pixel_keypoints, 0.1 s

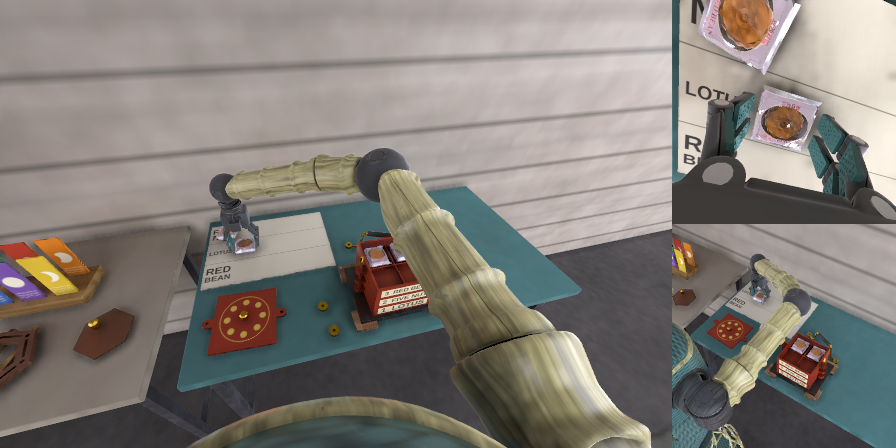R -331 65 917, 0 75 66, 97 -17 19, 78. Base. Head -10 41. Camera 694, 0 -75 -66

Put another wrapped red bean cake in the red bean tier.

R399489504394531504422524504 B500500500 E501500
